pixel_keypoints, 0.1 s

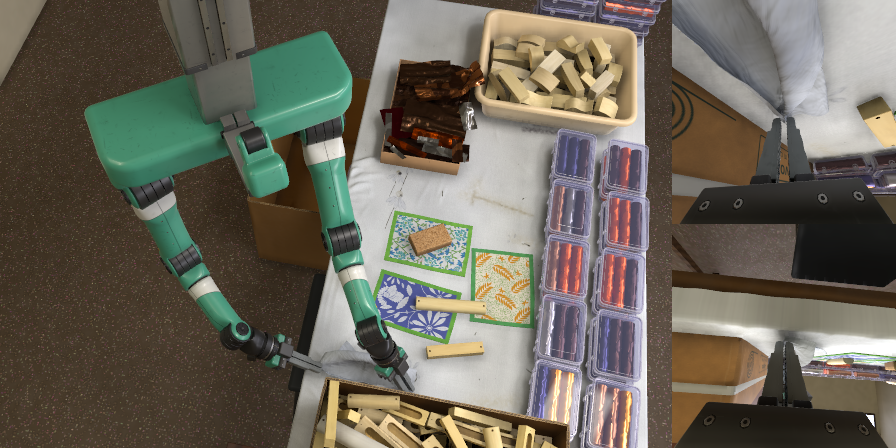R -51 374 1875, 81 41 41, 20 -86 47, 2. L 186 426 1844, 42 70 57, 58 -70 43, 8. Base. Camera 1845, 0 -48 -88

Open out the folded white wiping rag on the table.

R441689500478720499481704501 L552702498575736497566755493 B500500500
